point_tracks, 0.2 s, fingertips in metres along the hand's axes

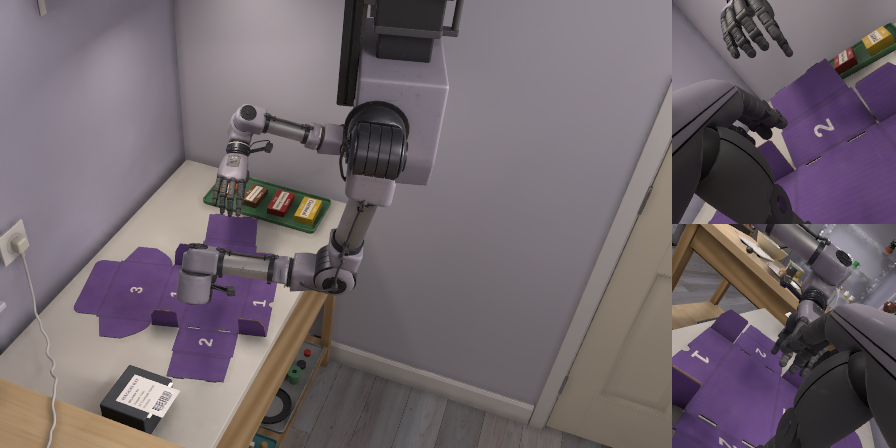R -267 -50 1926, -9 95 31, -3 31 -95, 96, tips 15 -12 123, 26 104 125, 5 105 126, -16 104 122, -39 98 105. L -321 134 1811, -9 44 89, 0 90 -44, 96, tips 15 12 123, 26 -105 124, 5 -106 125, -16 -106 122, -40 -102 103. Base. Camera 1380, 7 -77 -64
0: (238.8, 161.4, 1.889)
1: (239.9, 198.6, 1.981)
2: (232.9, 210.6, 1.871)
3 thumb: (0.015, -0.012, 0.123)
4 index: (0.026, 0.104, 0.125)
5 middle: (0.005, 0.105, 0.126)
6 ring: (-0.016, 0.104, 0.122)
7 little: (-0.039, 0.098, 0.105)
10: (205.8, 256.7, 1.704)
11: (207.5, 296.8, 1.785)
12: (211.1, 254.6, 1.837)
13 thumb: (0.015, 0.012, 0.123)
14 index: (0.026, -0.105, 0.124)
15 middle: (0.005, -0.106, 0.125)
16 ring: (-0.016, -0.106, 0.122)
17 little: (-0.040, -0.102, 0.103)
base: (0.000, 0.000, 0.000)

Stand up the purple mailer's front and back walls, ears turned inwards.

0: (226.6, 169.6, 1.884)
1: (229.2, 205.8, 1.975)
2: (222.2, 218.7, 1.875)
3 thumb: (0.015, -0.003, 0.125)
4 index: (0.025, 0.096, 0.126)
5 middle: (0.005, 0.094, 0.126)
6 ring: (-0.015, 0.093, 0.122)
7 little: (-0.038, 0.094, 0.107)
10: (218.1, 263.1, 1.688)
11: (213.7, 303.3, 1.765)
12: (220.1, 263.9, 1.819)
13 thumb: (0.015, 0.004, 0.124)
14 index: (0.025, -0.097, 0.125)
15 middle: (0.005, -0.098, 0.125)
16 ring: (-0.015, -0.098, 0.122)
17 little: (-0.039, -0.096, 0.106)
